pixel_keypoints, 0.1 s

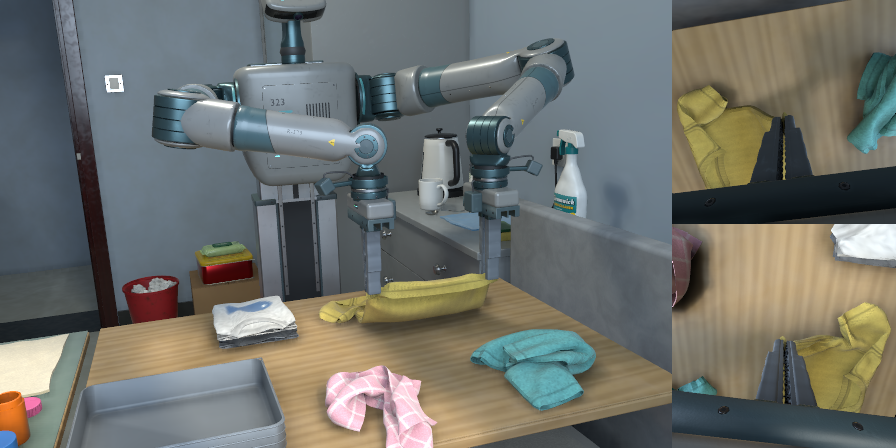R 67 114 1138, 5 97 22, -25 -20 95, 4. L 293 91 1187, 6 97 23, 26 20 -94, 4. Base. Camera 478, -5 -97 -23

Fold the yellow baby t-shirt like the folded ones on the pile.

R527460520531557518526551522 L644443521648536519640531523 B500500500
